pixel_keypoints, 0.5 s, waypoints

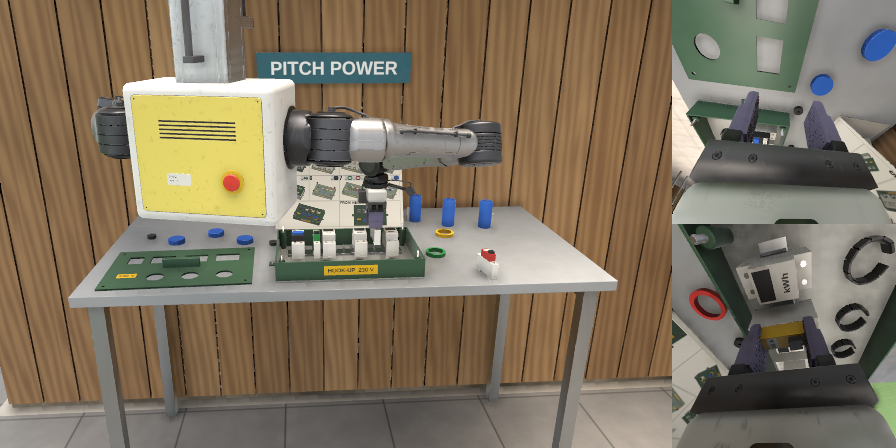R 110 -9 1582, 0 94 33, 7 33 -94, 45. L -306 -61 1562, 0 94 33, -7 -33 94, 58. Base. Camera 614, 0 -94 -33

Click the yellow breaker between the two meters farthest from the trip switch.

R540440502539495499541505505 L389405500393461500390473500 B500500500
